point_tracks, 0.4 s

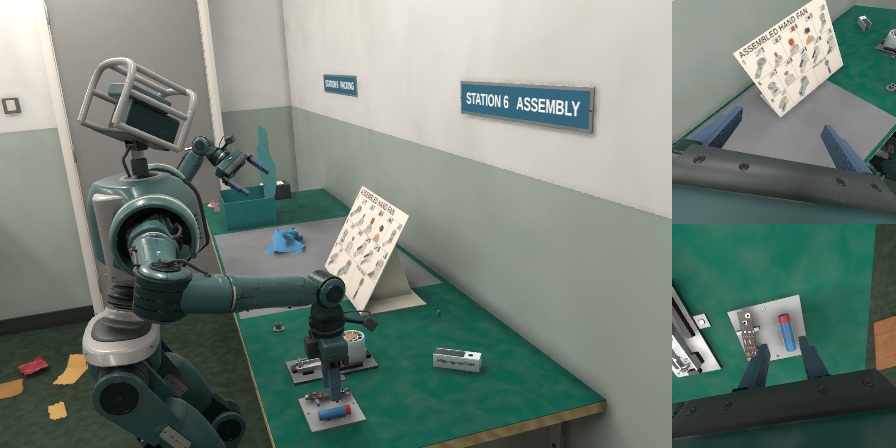R -8 321 1157, 6 96 28, 27 25 -93, 41. L -259 -138 1911, 83 55 -5, -46 64 -62, 110. Base. Camera 694, -7 -96 -28
0: (326.8, 330.9, 1.124)
1: (326.7, 378.8, 1.185)
2: (335.0, 394.6, 1.129)
10: (224.5, 160.0, 1.917)
11: (243.8, 192.4, 1.871)
12: (265.6, 168.6, 1.952)
base: (0.000, 0.000, 0.000)

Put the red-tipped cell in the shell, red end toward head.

0: (326.8, 336.3, 1.122)
1: (326.6, 384.0, 1.183)
2: (334.9, 400.1, 1.127)
10: (224.6, 160.0, 1.917)
11: (243.9, 192.5, 1.871)
12: (265.7, 168.7, 1.952)
